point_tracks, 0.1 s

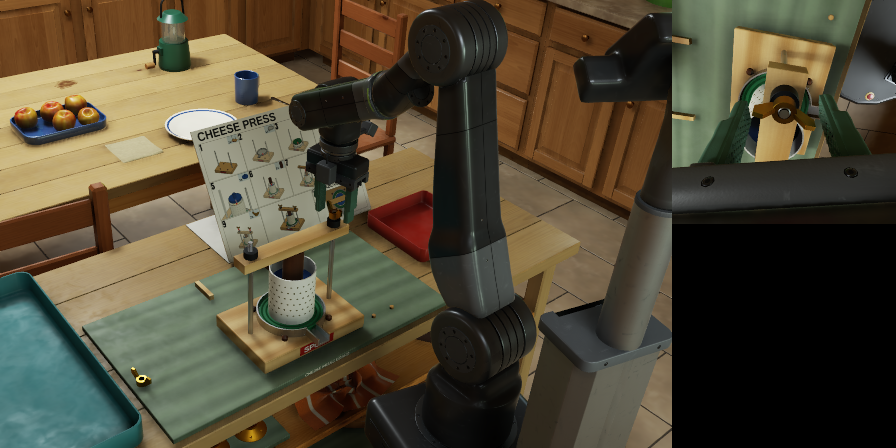R -3 -27 1509, -6 84 54, 81 35 -47, 56. Base. Camera 1044, 6 -84 -54
0: (337.1, 152.6, 1.444)
1: (317.5, 202.1, 1.526)
2: (349.7, 216.0, 1.491)
base: (0.000, 0.000, 0.000)

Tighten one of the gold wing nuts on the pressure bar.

0: (337.0, 152.6, 1.444)
1: (313.5, 206.9, 1.510)
2: (353.1, 211.1, 1.506)
